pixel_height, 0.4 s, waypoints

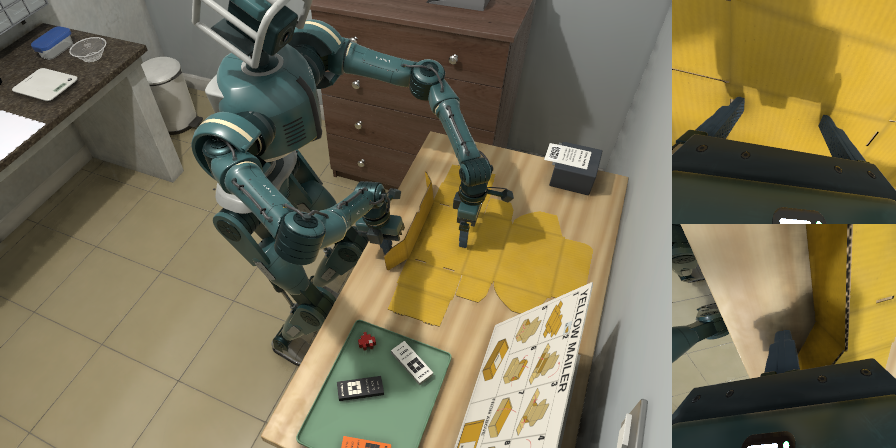R 43 1131 889, 19 98 -4, 90 -20 -39, 0. L 265 1138 956, 3 100 0, -40 1 -92, 105. Base. Camera 1153, -6 75 66, 100 8 0

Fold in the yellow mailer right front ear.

R394263024498499486500 L465229000506502500501 B500500500
